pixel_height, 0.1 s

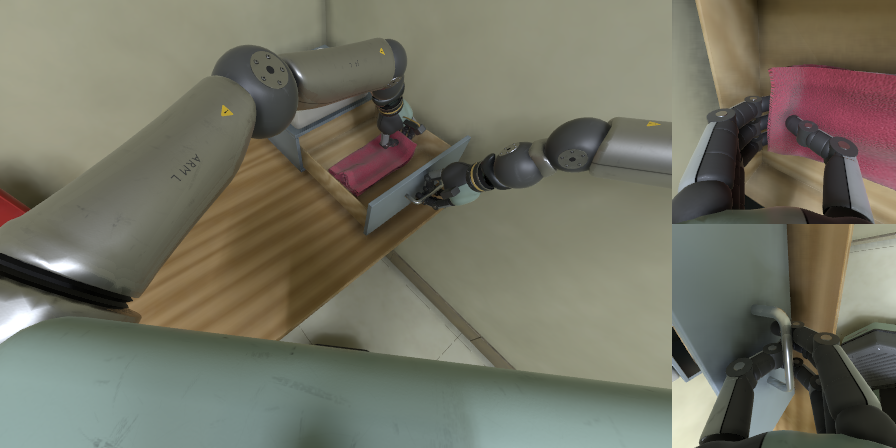R 229 520 416, -35 84 42, 53 55 -65, 0, tips 0 2 141, 23 -5 142, 0 12 148, -23 -5 143. L 180 522 613, 33 90 27, -70 43 -57, 9, tips 0 11 140, 23 -13 144, 0 -15 145, -23 -13 144. Base. Camera 585, 0 85 53, 100 0 0

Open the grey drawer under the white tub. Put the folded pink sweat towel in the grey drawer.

R428191067500500500501t500524482i500497499m500476490r500494497 L396130101501503501505t500504503i500499501m500500501r500499501 B500500500
